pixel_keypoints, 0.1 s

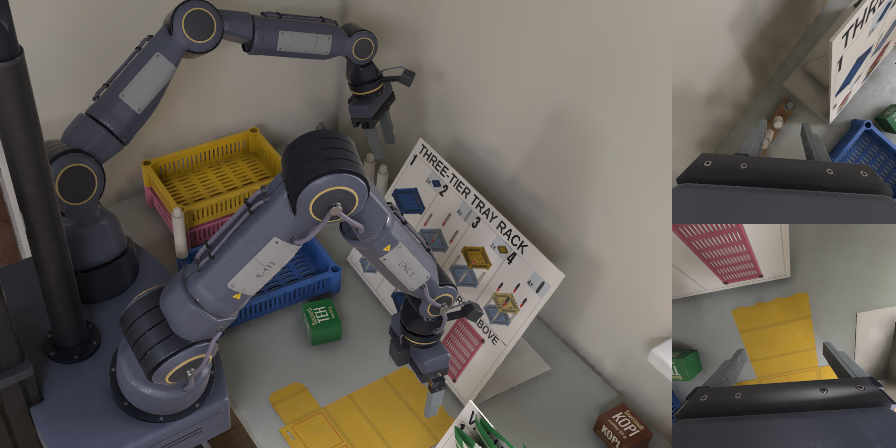R 126 260 1414, -4 75 66, 42 62 -67, 110. L 97 -160 1743, 27 81 52, -43 58 -69, 49. Base. Camera 1238, 4 -74 -67

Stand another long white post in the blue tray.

R583662500 L535316510543406511556379510 B500500500
